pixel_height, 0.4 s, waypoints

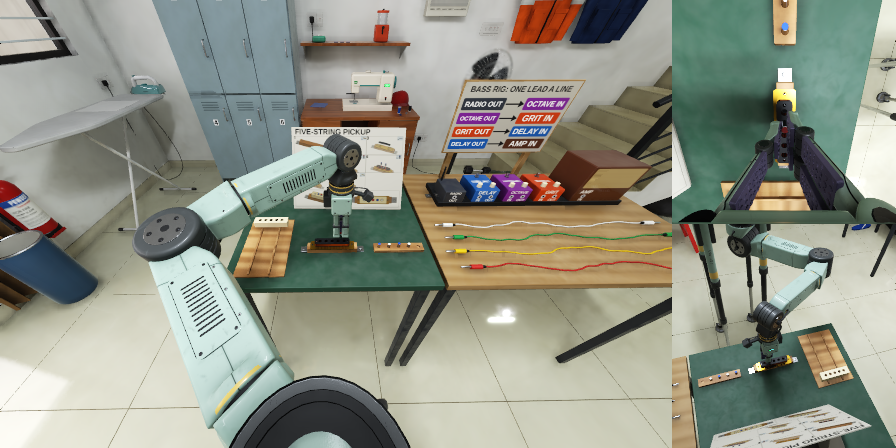R 14 470 488, 0 100 -1, 1 -1 -100, 6. Base. Camera 549, 0 67 74, 100 0 0

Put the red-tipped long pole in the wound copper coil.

R331231074500500501501 B500500500
